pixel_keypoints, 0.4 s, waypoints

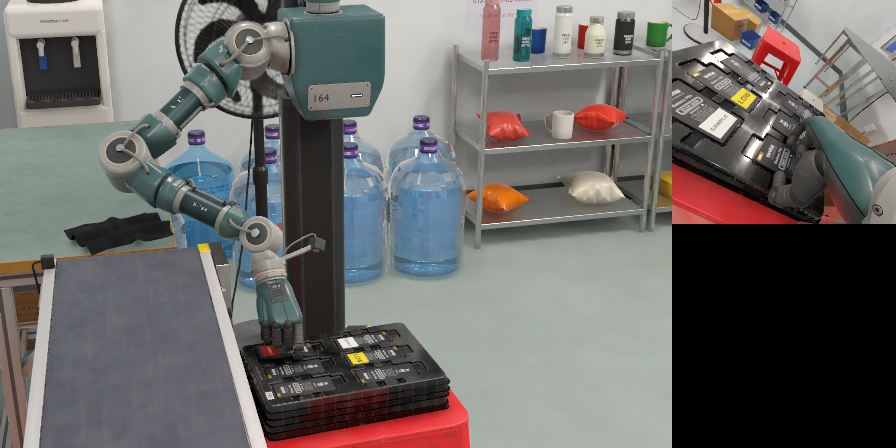R -81 238 1789, 7 93 37, 28 34 -90, 25, tips 17 19 107, 17 75 108, 6 45 63, -11 43 56, -22 42 51. Camera 1435, -1 -93 -36

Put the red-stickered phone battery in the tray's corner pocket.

R450607501454689498457700505t500510497i502490496m500500501r500500500l500500501
